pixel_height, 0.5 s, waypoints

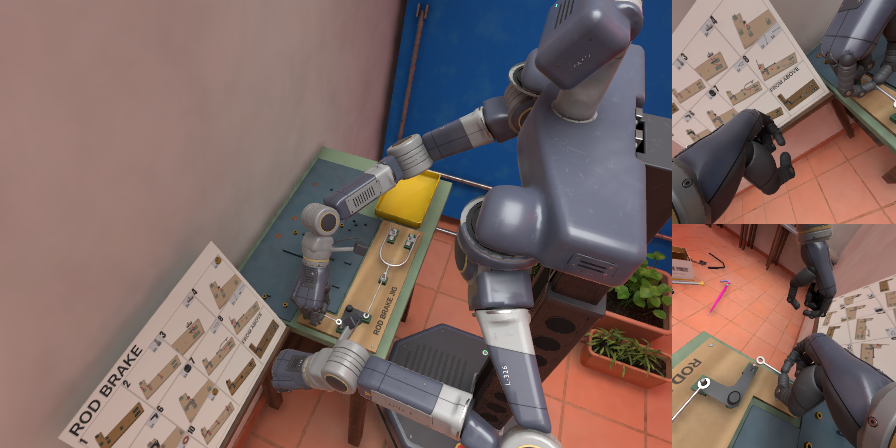R -37 958 529, 14 99 -10, -37 -4 -93, 0, tips 18 38 106, 19 53 107, 7 45 63, -10 43 56, -22 41 51. L -84 941 372, 0 100 0, 92 0 -40, 3, tips 18 -34 106, 18 -60 108, 7 -44 74, -10 -40 66, -22 -39 60. Base. Camera 1005, 0 76 65, 100 0 0

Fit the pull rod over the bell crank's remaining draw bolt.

R323317038493493501500t499506497i501494497m500500500r500500500l501500501 L297378064t500500500i500500500m500500500r500499499l500500500 B500500500
